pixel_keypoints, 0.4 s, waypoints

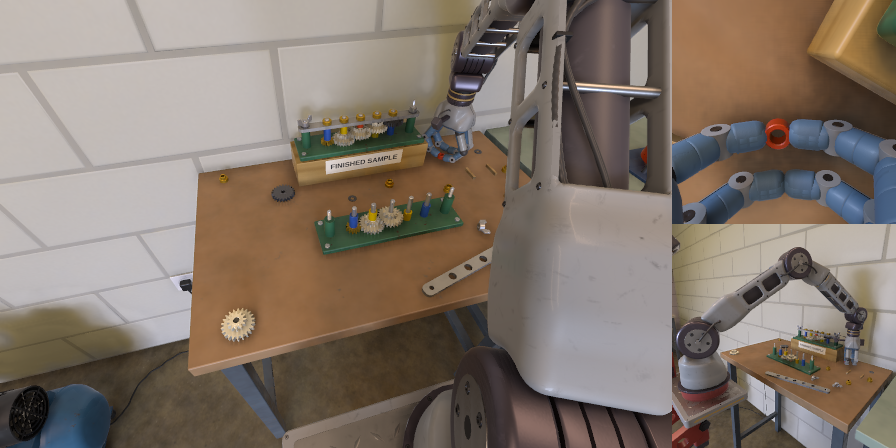R 283 -182 829, 0 68 74, -70 -53 48, 11, tips 18 -17 130, 18 10 131, -18 6 129, -18 -6 129. Base. Head -15 48. Camera 497, 0 -68 -74

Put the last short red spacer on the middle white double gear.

R623316361612392381604387373t500504498i500494497m500497499r500503499 B500500500
